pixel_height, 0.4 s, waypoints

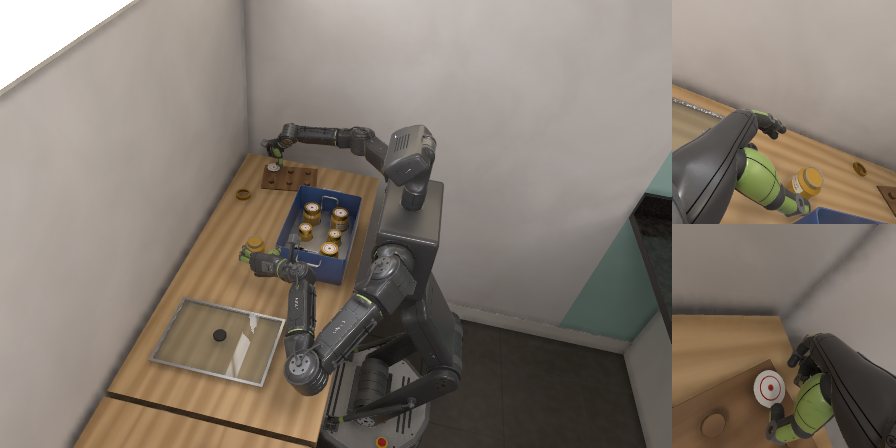R -149 1290 1767, 0 100 0, -53 0 85, 33, tips 15 13 109, 15 80 110, 6 43 74, -10 40 66, -22 39 59. L -131 1152 1112, -14 44 89, 99 -1 16, 90, tips 15 6 124, 23 -99 125, 6 -99 125, -10 -40 66, -21 -39 60. Base. Camera 1348, 6 68 73, 100 -9 0

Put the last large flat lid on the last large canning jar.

R273167021500499500501t500500500i500500500m500500500r500500499l501500500 L261248195t500501500i500500500m500500500r500500500l500500500 B500500500
